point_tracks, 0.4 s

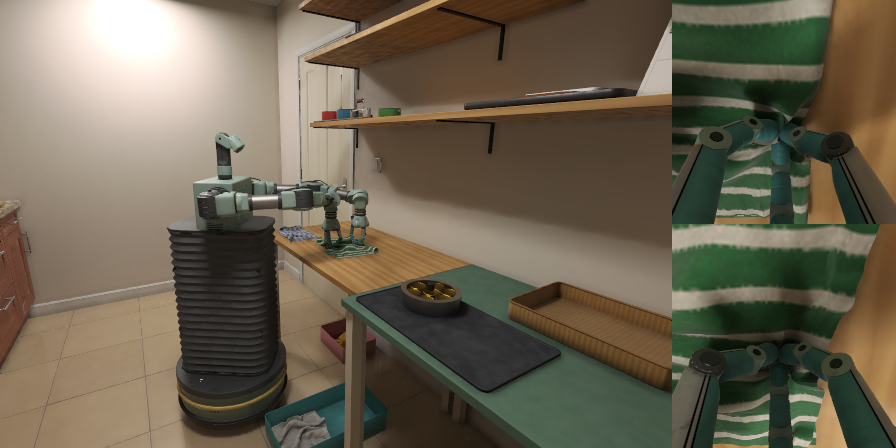R -25 113 1777, 0 97 24, -99 -3 14, 4, tips 0 -15 143, 6 -1 144, -9 -1 145. L 125 99 1834, 0 97 24, 62 -18 76, 3, tips 0 4 146, 11 -7 143, -8 -9 146. Base. Camera 546, 1 -97 -24
0: (329.9, 222.4, 1.748)
1: (332.3, 245.3, 1.775)
2: (327.7, 245.1, 1.779)
3: (0.000, -0.015, 0.143)
4: (0.006, -0.001, 0.144)
5: (-0.009, -0.001, 0.145)
10: (359.1, 219.6, 1.806)
11: (359.9, 241.2, 1.843)
12: (357.4, 242.2, 1.825)
13: (0.000, 0.004, 0.146)
14: (0.011, -0.007, 0.143)
15: (-0.008, -0.009, 0.146)
base: (0.000, 0.000, 0.000)

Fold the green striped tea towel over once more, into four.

0: (330.3, 219.2, 1.745)
1: (333.5, 242.3, 1.771)
2: (327.0, 242.0, 1.776)
3: (0.000, 0.000, 0.136)
4: (-0.019, -0.011, 0.124)
5: (0.019, -0.012, 0.124)
10: (359.0, 216.8, 1.803)
11: (360.6, 238.1, 1.847)
12: (356.4, 239.8, 1.817)
13: (0.000, -0.019, 0.130)
14: (-0.010, 0.006, 0.128)
15: (0.020, 0.012, 0.122)
